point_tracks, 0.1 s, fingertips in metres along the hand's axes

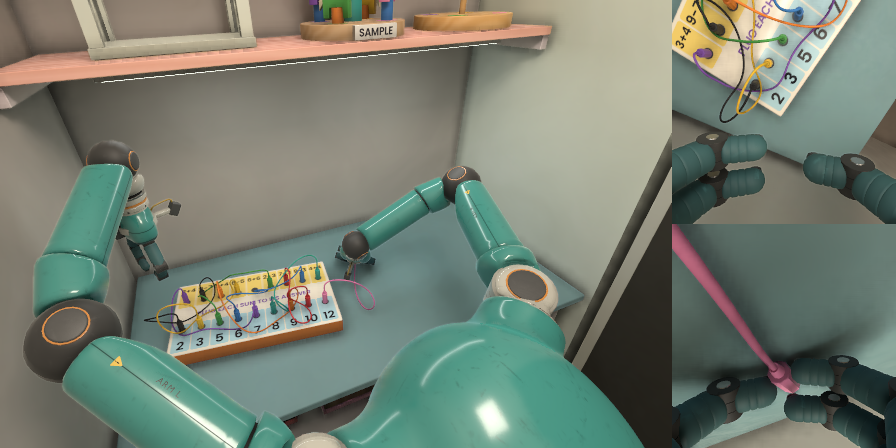R 62 112 1139, 4 24 97, -96 -26 11, 6, tips 0 -13 129, 12 12 131, -12 7 128. L -362 96 710, 3 85 53, 70 36 -62, 22, tips 0 20 129, 12 -18 130, -12 -19 130. Base. Camera 716, -4 -84 -54
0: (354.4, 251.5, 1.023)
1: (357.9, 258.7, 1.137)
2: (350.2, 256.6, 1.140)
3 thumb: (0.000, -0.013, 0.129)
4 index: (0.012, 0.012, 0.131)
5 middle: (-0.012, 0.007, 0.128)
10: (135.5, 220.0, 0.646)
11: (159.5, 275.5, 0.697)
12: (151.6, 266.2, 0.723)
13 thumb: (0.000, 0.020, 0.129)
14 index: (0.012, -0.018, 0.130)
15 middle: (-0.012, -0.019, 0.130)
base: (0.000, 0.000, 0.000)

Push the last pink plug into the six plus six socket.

0: (354.4, 250.8, 1.021)
1: (357.1, 257.9, 1.136)
2: (351.1, 256.2, 1.139)
3 thumb: (0.000, -0.010, 0.127)
4 index: (0.012, 0.006, 0.128)
5 middle: (-0.012, 0.009, 0.129)
13 thumb: (0.000, 0.021, 0.129)
14 index: (0.012, -0.019, 0.130)
